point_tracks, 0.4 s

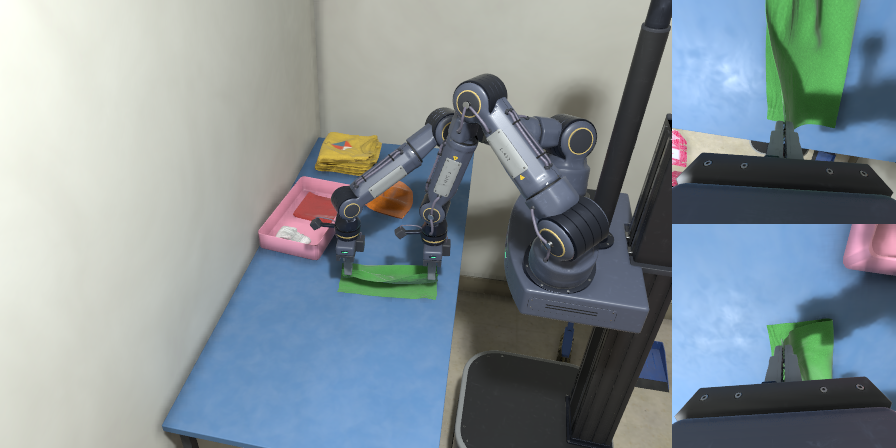R 35 126 1648, 3 81 59, 16 -59 79, 2. L 261 137 1621, 6 81 59, 15 -59 79, 2. Base. Camera 1159, -3 -80 -60
0: (346.6, 233.9, 1.577)
1: (346.9, 270.9, 1.640)
2: (348.0, 265.8, 1.657)
10: (432.3, 238.4, 1.550)
11: (430.7, 270.5, 1.630)
12: (430.5, 275.8, 1.613)
base: (0.000, 0.000, 0.000)

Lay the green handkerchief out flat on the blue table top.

0: (349.1, 215.4, 1.598)
1: (348.9, 254.1, 1.654)
2: (349.9, 250.1, 1.670)
10: (433.7, 220.2, 1.571)
11: (432.2, 255.1, 1.643)
12: (432.0, 259.4, 1.626)
